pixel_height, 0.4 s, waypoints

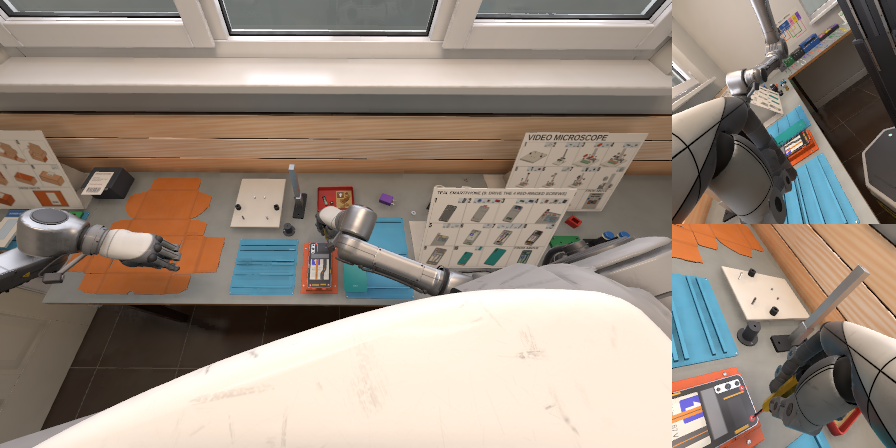R -27 727 382, -2 100 0, -62 -1 78, 4, tips 17 42 133, 26 62 135, 7 62 134, -11 36 73. L -409 597 218, 30 95 0, -95 30 0, 0, tips 23 -48 87, 19 -50 134, 6 -47 80, -11 -44 71. Base. Head -18 60. Camera 838, 0 87 50, 100 0 0

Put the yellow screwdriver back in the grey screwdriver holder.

R326233108501534498496t503518493i498490497m500490496r500501499 L173266240500500500500t500500500i500499500m500500500r500500500 B500500500 E501500
